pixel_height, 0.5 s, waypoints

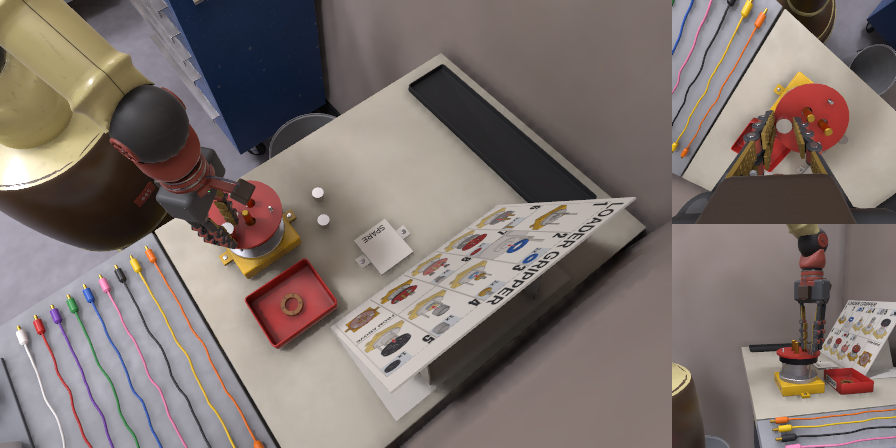R -221 633 284, 0 100 0, 25 0 97, 29. Base. Camera 784, -5 91 41, 100 5 0

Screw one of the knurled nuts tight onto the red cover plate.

R225227151499416501499 B500500500
